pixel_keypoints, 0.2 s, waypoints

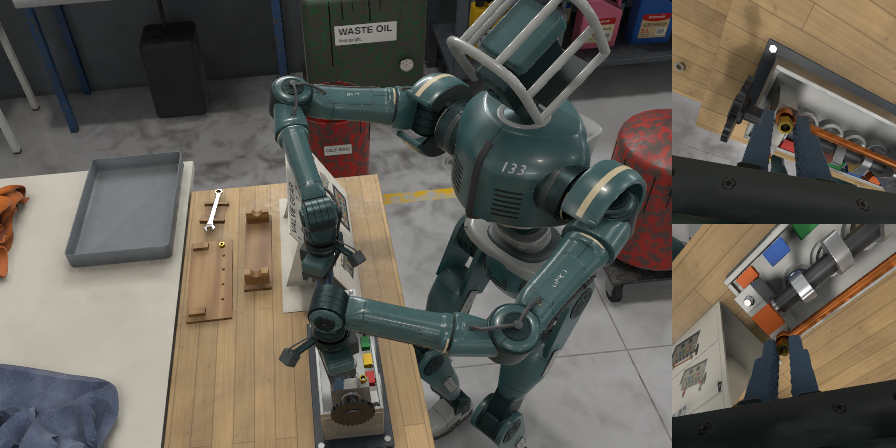R -21 132 1420, 5 72 69, -37 66 -66, 12. L -1 287 1258, 5 71 70, -31 -65 69, 21. Base. Camera 1257, -5 -73 -68

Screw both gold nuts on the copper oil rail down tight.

R486533500493588496485596504 L495670500491718497506737503 B500500500
